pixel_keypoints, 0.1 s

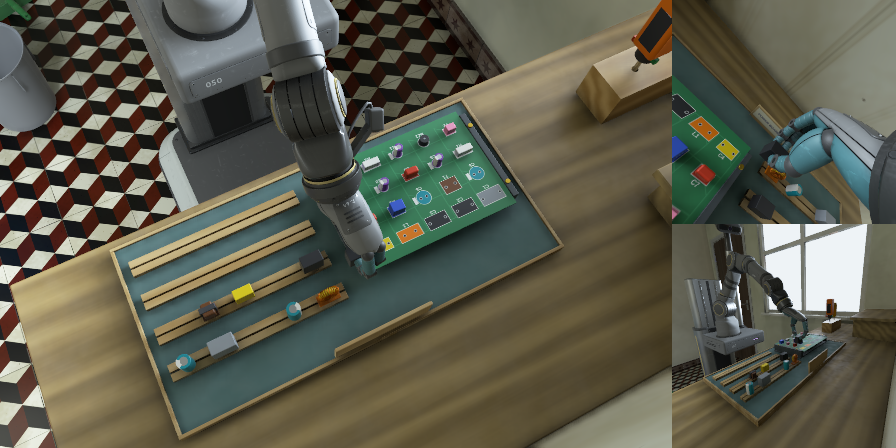R 31 34 728, -1 38 93, 45 83 -33, 13, tips 13 26 104, 20 52 105, 5 51 105. Base. Camera 796, 1 -38 -92

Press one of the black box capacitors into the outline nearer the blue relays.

R579440532563491524571511530t501511497i499494499m500495498 B500500500
